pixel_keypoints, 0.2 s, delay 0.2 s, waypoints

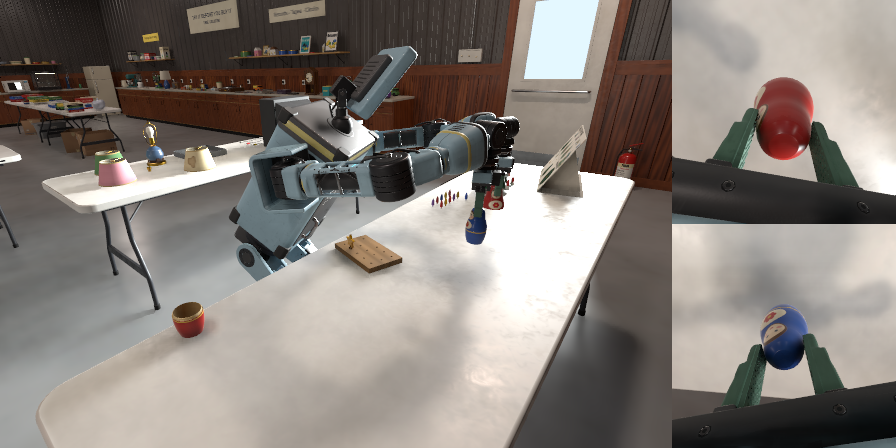R 398 -40 1050, 3 92 39, 37 -37 85, 38. L 545 -117 1287, 3 92 39, 7 -39 92, 51. Base. Camera 598, -3 -92 -39

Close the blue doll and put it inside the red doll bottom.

R645415498640482503641473495 L661396500653444495659452503 B477473453
